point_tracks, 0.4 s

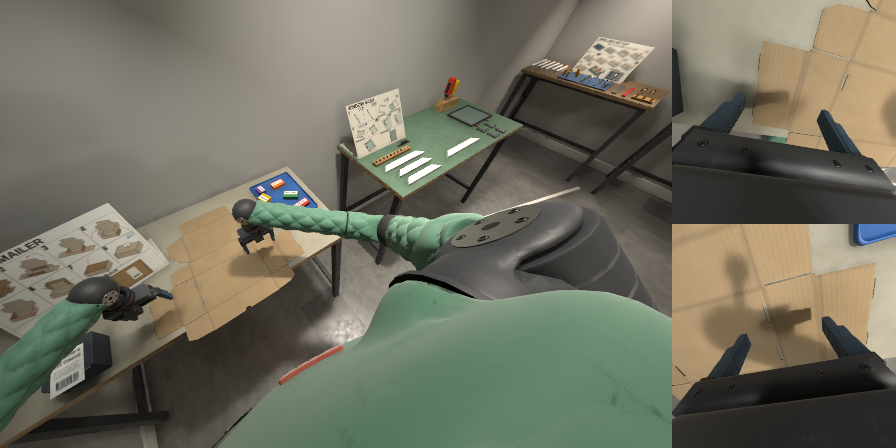R -312 83 922, -4 60 80, 81 -45 38, 100. L -608 272 739, -5 47 88, 80 -50 31, 100. Base. Camera 844, 1 -62 -79
0: (251.9, 226.1, 0.826)
1: (245.3, 250.4, 0.899)
2: (272.6, 236.3, 0.945)
10: (122.2, 299.5, 0.633)
11: (169.7, 294.5, 0.758)
12: (131.0, 317.0, 0.720)
base: (0.000, 0.000, 0.000)

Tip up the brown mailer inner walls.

0: (279.2, 217.1, 0.824)
1: (267.5, 240.1, 0.898)
2: (293.9, 227.3, 0.948)
10: (122.7, 299.3, 0.632)
11: (170.1, 294.3, 0.757)
12: (131.4, 316.9, 0.720)
base: (0.000, 0.000, 0.001)
